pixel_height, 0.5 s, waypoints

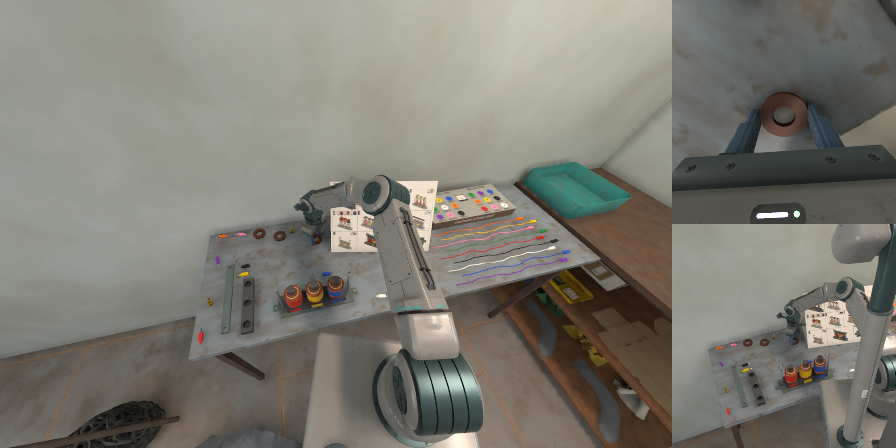R -90 796 616, 0 100 1, 53 -1 85, 55. Base. Head 6 49. Camera 810, 0 75 66, 100 0 0

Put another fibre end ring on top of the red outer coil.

R314229068500500500492 E501500
